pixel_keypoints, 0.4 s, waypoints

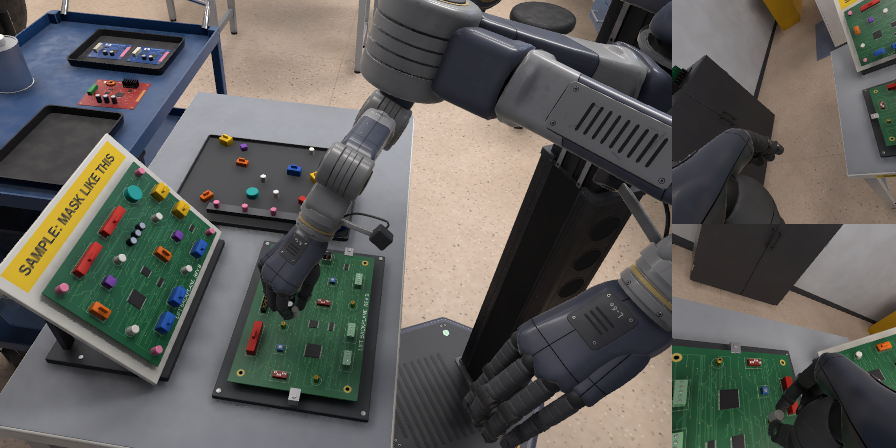R -65 133 814, -4 70 71, -71 48 -52, 1, tips 15 35 124, 16 59 125, 7 43 73, -10 40 65, -21 40 58. L 183 153 486, -3 71 70, 94 -21 26, 96, tips 15 12 123, 21 -106 124, 4 -106 125, -13 -107 122, -28 -104 102. Base. Camera 751, 4 -71 -70

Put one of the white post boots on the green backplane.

R479633423481698430474710431t500501500i500498499m500500500r500500500l500499501 L738627500742713500639767500 B500500500
